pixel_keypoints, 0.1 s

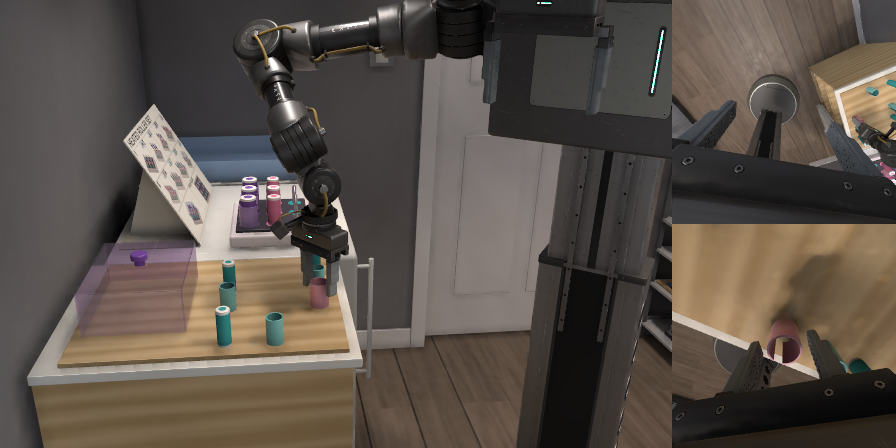R -32 116 1255, 0 93 37, -71 -26 65, 55. L 240 -149 766, 0 93 37, -85 -19 49, 110. Base. Camera 622, 0 -93 -37

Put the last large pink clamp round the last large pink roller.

R482513504489602515477594494 L713151500 B500500500
